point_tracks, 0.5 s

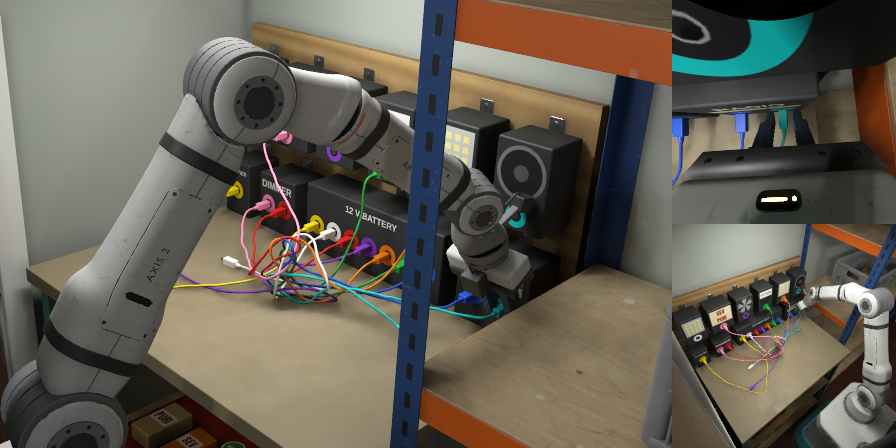R 244 122 1272, 31 68 67, 71 31 -64, 25. Camera 667, 4 -92 -40
0: (484.9, 252.6, 1.191)
1: (487.7, 300.2, 1.286)
2: (513.3, 311.5, 1.257)

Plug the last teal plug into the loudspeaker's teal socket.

0: (466.3, 233.7, 1.152)
1: (472.3, 284.0, 1.246)
2: (497.8, 295.6, 1.217)
